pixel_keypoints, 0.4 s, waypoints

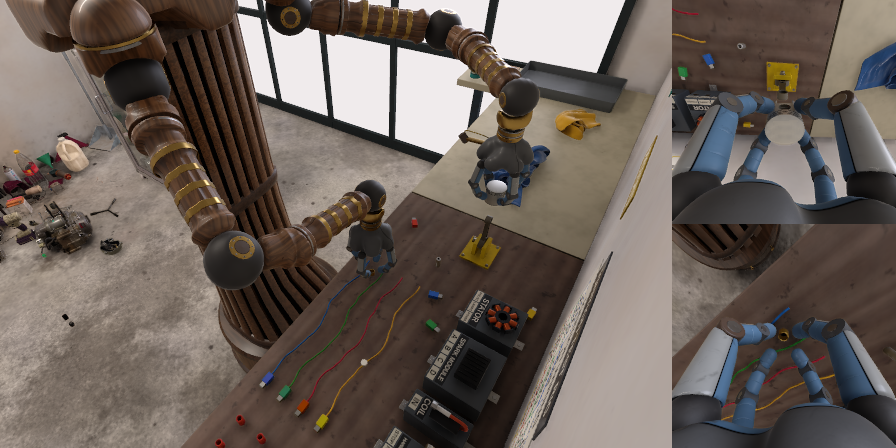R 109 124 1230, 8 69 72, 87 30 -39, 40, tips 0 -29 179, 30 0 179, 0 30 179, -30 0 179. L 435 -88 1103, 10 69 72, -20 -70 69, 46, tips 0 33 178, 32 0 178, 0 -33 178, -34 0 178. Base. Camera 1016, -8 -70 -71

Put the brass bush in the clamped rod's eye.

R534530518528563515542572518t500500500i500500500m500500500r500500500 L666398500653441495662460504t500487494i483500493m500517493r519500491
